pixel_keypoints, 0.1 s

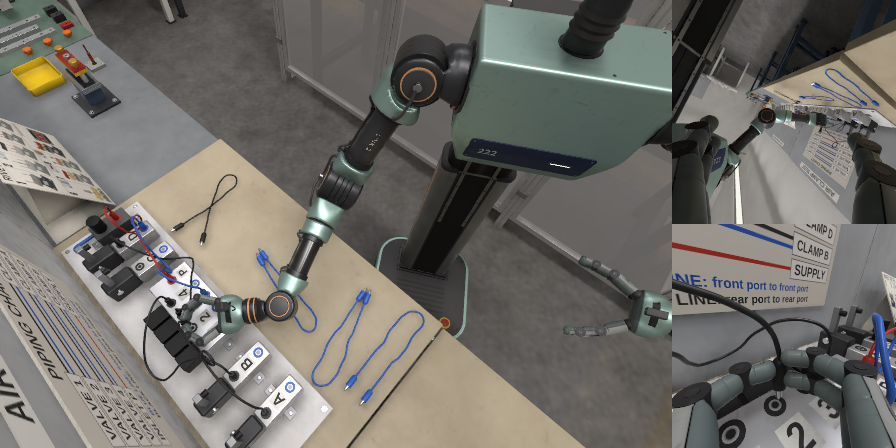R -358 226 854, -99 14 0, -13 -91 38, 5, tips 0 -16 131, 12 6 133, -12 6 133. L 508 150 761, -84 -21 50, -32 94 -14, 126, tips 0 75 145, 12 -74 147, -12 -74 147. Base. Camera 1780, 2 -51 -86

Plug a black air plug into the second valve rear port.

R398631500347649501348636498t500517489i500486490m500484490 L814634500 B500500500
